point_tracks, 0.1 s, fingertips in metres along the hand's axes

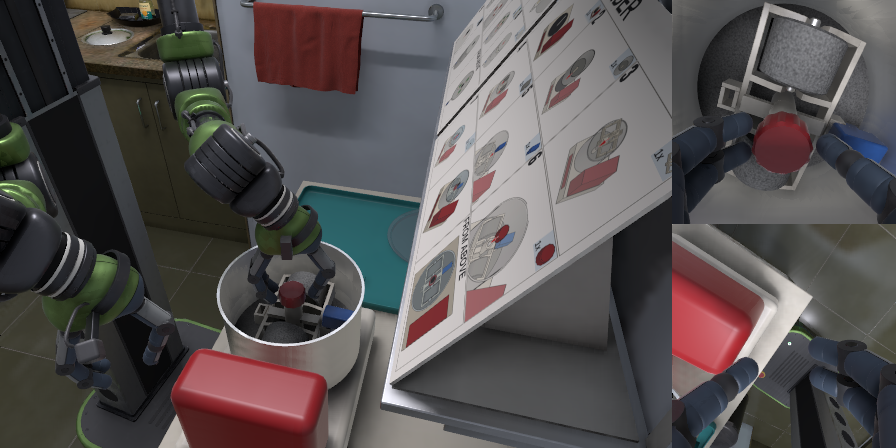R -240 157 556, 0 78 63, -91 25 -31, 35, tips 0 -27 145, 12 25 146, -12 25 146. L -66 100 740, -1 78 63, 100 0 1, 45, tips 0 32 145, 12 -30 146, -12 -30 146. Base. Camera 1556, 0 -77 -63
0: (91.3, 288.3, 0.481)
1: (149.5, 352.9, 0.565)
2: (98.7, 369.5, 0.548)
3 thumb: (0.000, -0.027, 0.145)
4 index: (0.012, 0.025, 0.146)
5 middle: (-0.012, 0.025, 0.146)
10: (287.2, 228.0, 0.664)
11: (313.1, 288.8, 0.740)
12: (270.2, 289.0, 0.740)
13 thumb: (0.000, 0.032, 0.145)
14 index: (0.012, -0.030, 0.146)
15 middle: (-0.012, -0.030, 0.146)
base: (0.000, 0.000, 0.000)

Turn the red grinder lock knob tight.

0: (91.9, 287.1, 0.481)
1: (149.8, 351.9, 0.566)
2: (99.1, 368.4, 0.548)
3 thumb: (0.000, -0.026, 0.145)
10: (286.6, 228.1, 0.663)
11: (312.7, 285.1, 0.745)
12: (270.3, 292.4, 0.734)
13 thumb: (0.000, 0.031, 0.145)
